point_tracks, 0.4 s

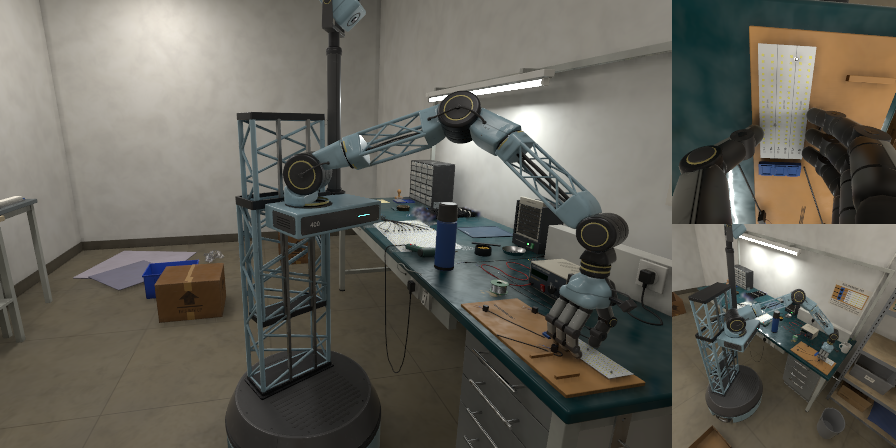R 601 287 934, -1 97 25, -98 4 -21, 56, tips 0 -40 176, 30 38 178, 0 39 179, -30 38 179. Base. Camera 548, 0 -97 -25
0: (588.8, 294.7, 0.905)
1: (593.2, 338.3, 0.942)
2: (567.1, 341.5, 0.927)
3: (0.000, -0.040, 0.176)
4: (0.030, 0.038, 0.178)
5: (0.000, 0.039, 0.179)
6: (-0.030, 0.038, 0.179)
base: (0.000, 0.000, 0.000)

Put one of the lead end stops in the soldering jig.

0: (589.0, 293.6, 0.904)
1: (593.2, 337.2, 0.942)
2: (567.5, 340.4, 0.926)
5: (0.000, 0.038, 0.178)
6: (-0.030, 0.039, 0.178)
